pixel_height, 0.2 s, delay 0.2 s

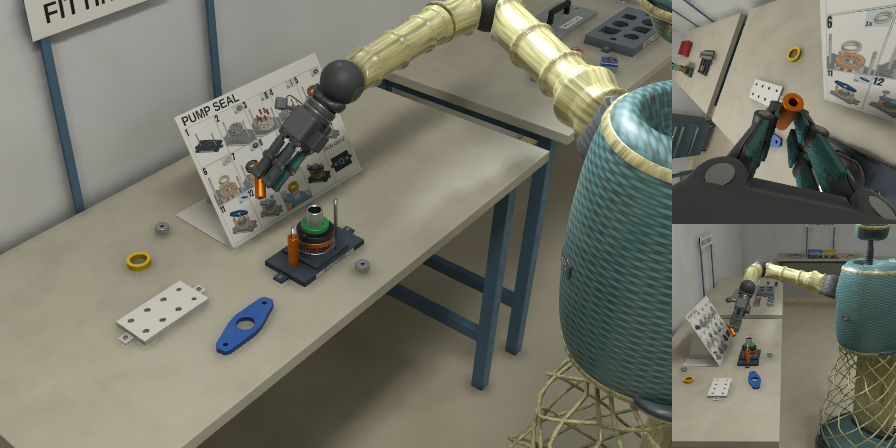R -131 912 1432, -62 70 -35, 40 67 63, 21. Base. Camera 1112, 0 58 81, 100 0 0

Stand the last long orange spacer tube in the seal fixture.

R300167202533465517490 B500500500
